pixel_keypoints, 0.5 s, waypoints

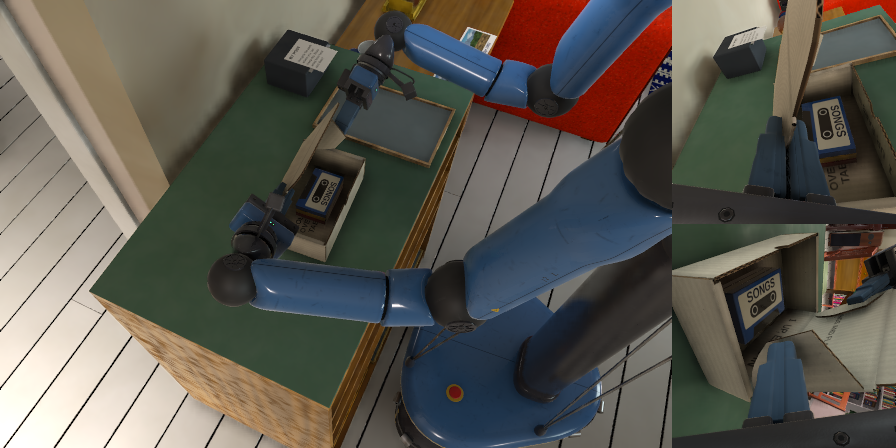R 4 -180 1030, -48 87 3, -10 -2 -100, 0. L -93 -52 921, 23 -59 77, 79 58 20, 7. Base. Camera 903, 0 -52 -85

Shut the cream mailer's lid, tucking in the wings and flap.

R536292508507373511506369505 L444536518461474515454462511 B500500500
